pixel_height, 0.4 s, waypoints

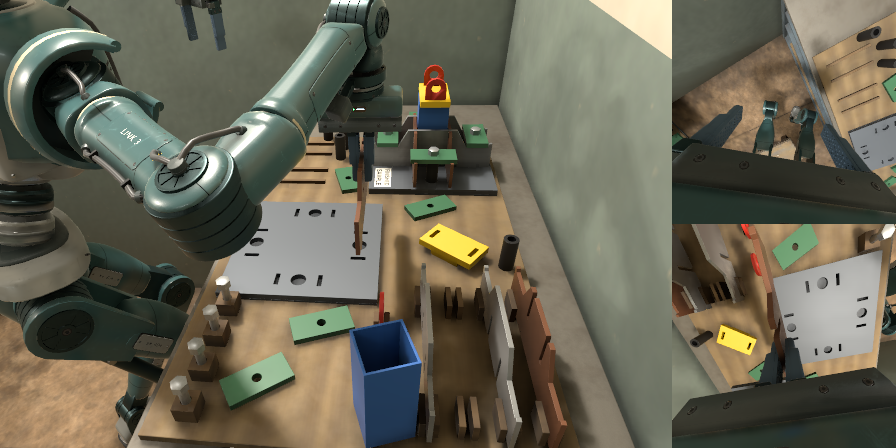R 20 355 598, 1 100 -1, -99 1 11, 6. L -302 282 1076, 0 100 0, 68 0 -73, 110. Base. Camera 549, -3 60 80, 100 5 0

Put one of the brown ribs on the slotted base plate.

R322189138500500500494 L205038266500500500500 B500500500
